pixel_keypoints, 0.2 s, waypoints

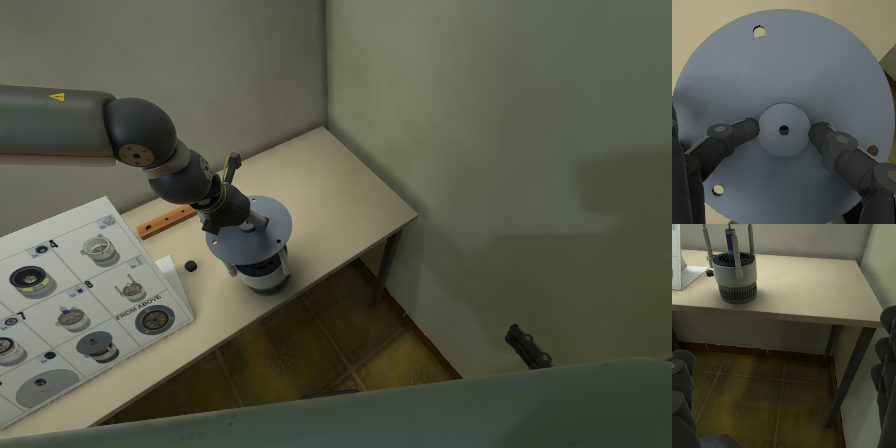R 261 243 500, -64 -47 61, 73 -61 30, 126, tips 0 -75 145, 23 74 147, 0 74 147, -23 74 147. L -188 -5 629, 9 25 96, 96 25 -15, 34, tips 0 27 145, 23 -85 143, 0 -25 147, -23 -81 144. Base. Camera 776, 0 -57 -82

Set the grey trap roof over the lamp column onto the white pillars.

R734812500 L385469508419500508402493505t500489497i500495497m500517495r500500500 B500500500
